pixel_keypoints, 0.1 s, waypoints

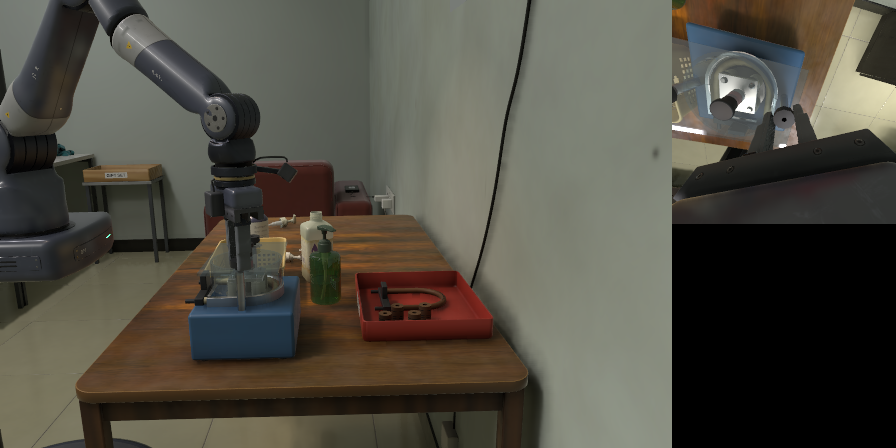R -154 57 847, 2 97 23, 50 19 -85, 28. Base. Camera 414, -2 -97 -23

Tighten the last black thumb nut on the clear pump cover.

R398441500401549486405553514 B499500500
